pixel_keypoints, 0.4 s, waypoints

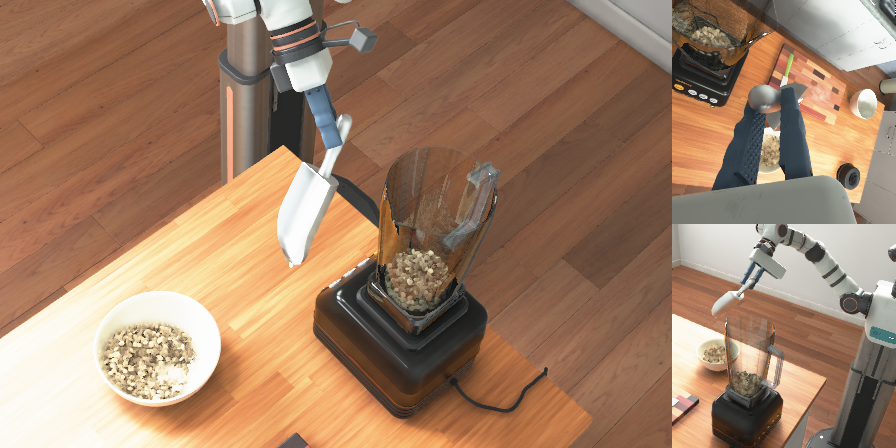R -5 -113 1428, 33 90 28, -7 32 -94, 21. Camera 1661, 8 -57 -82

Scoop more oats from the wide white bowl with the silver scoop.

R453323526469446525468453539
